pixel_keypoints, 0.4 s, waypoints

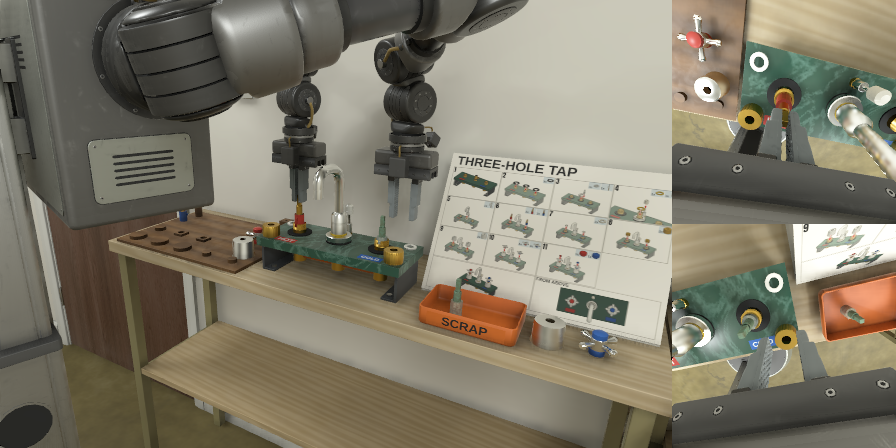R 130 -23 931, -1 95 31, 87 17 -47, 30. L -81 -62 1063, -2 95 31, 87 17 -46, 7. Base. Camera 434, 1 -95 -31

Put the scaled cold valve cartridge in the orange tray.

R549382536535468534558474535 L462384504467465505459464502 B500500500
